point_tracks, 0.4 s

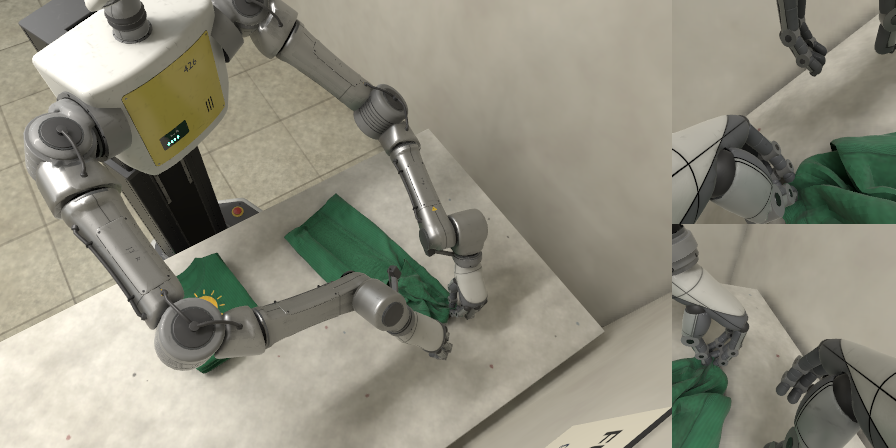R 190 252 1074, 0 39 92, 94 32 -13, 51, tips 13 17 134, 25 84 135, 6 84 135, -11 85 131. L 292 203 1190, -11 49 87, -37 -83 42, 0, tips 18 -48 132, 26 -61 135, 6 -59 135, -11 -54 131. Base. Camera 1165, 3 -46 -89
0: (429.7, 325.1, 0.964)
1: (404.7, 330.1, 1.079)
2: (435.2, 341.1, 1.070)
3: (0.013, 0.017, 0.134)
4: (0.025, 0.084, 0.135)
5: (0.006, 0.084, 0.135)
6: (-0.011, 0.085, 0.131)
10: (469.9, 286.8, 1.086)
11: (450.9, 301.3, 1.194)
12: (454.7, 308.6, 1.186)
13: (0.018, -0.048, 0.132)
14: (0.026, -0.061, 0.135)
15: (0.006, -0.059, 0.135)
16: (-0.011, -0.054, 0.131)
base: (0.000, 0.000, 0.000)

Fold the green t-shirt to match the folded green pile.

0: (432.9, 319.1, 0.983)
1: (408.2, 322.9, 1.099)
2: (438.2, 333.1, 1.091)
10: (472.2, 285.0, 1.088)
11: (451.9, 300.2, 1.195)
12: (455.9, 307.4, 1.187)
13: (0.022, -0.080, 0.114)
14: (0.021, -0.038, 0.124)
15: (0.006, -0.047, 0.128)
